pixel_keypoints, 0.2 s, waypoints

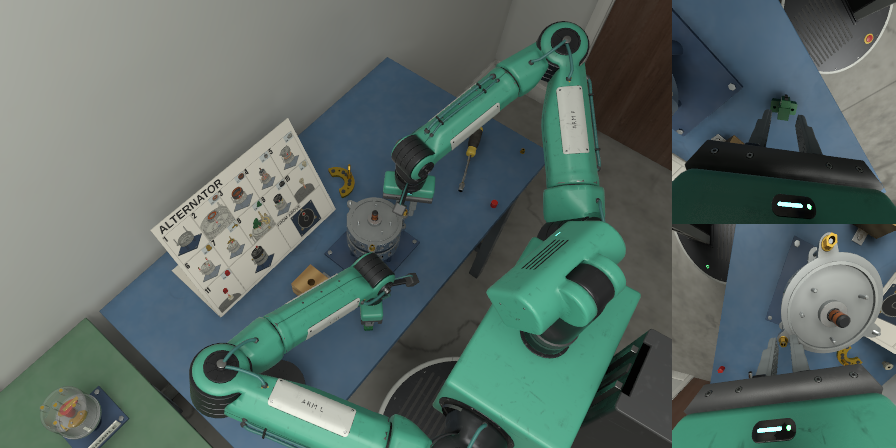R 165 -35 1333, 2 50 87, -99 -12 9, 18. L 77 210 1317, 1 51 86, 4 86 -51, 36. Camera 1306, -2 -50 -87

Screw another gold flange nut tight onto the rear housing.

R572435500574469506563484494 L533601500532648500531615500
